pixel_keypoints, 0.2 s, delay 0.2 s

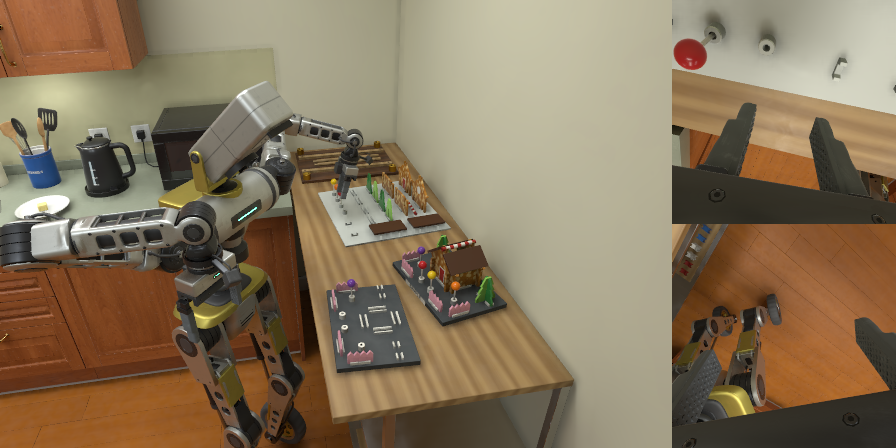R -231 178 917, 3 86 51, -49 46 -74, 110. L 21 -117 1765, -21 87 44, 24 49 -84, 45. Base. Camera 914, -3 -86 -51

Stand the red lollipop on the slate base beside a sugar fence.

R369560500 L511398540506446539501436538 B500500500
